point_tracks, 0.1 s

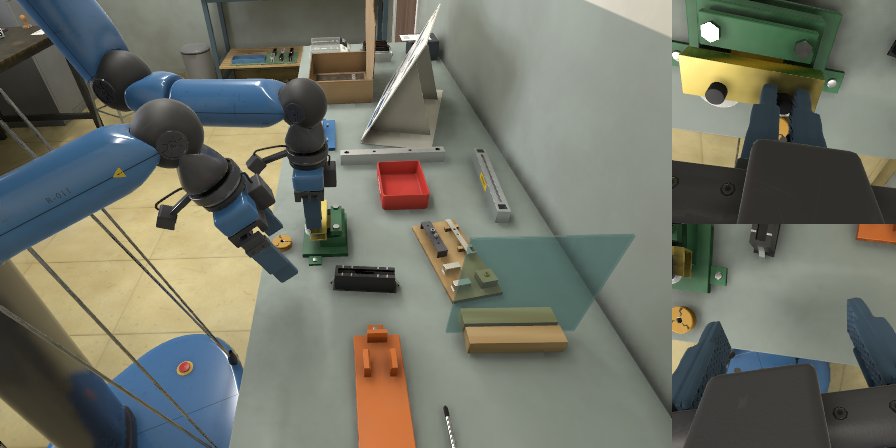R -86 34 594, 45 60 66, 30 60 -74, 94. L -41 -10 756, 4 77 63, 1 63 -77, 12. Base. Camera 538, -4 -77 -64
0: (225.7, 193.5, 0.515)
1: (270.0, 223.2, 0.637)
2: (284.9, 273.0, 0.552)
10: (307.4, 161.8, 0.680)
11: (312.6, 223.0, 0.743)
12: (313.2, 212.2, 0.768)
base: (0.000, 0.000, 0.000)

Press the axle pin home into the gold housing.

0: (225.4, 193.6, 0.515)
1: (269.8, 223.3, 0.637)
2: (284.7, 273.1, 0.552)
10: (307.3, 161.1, 0.678)
11: (311.9, 227.4, 0.731)
12: (313.1, 207.3, 0.778)
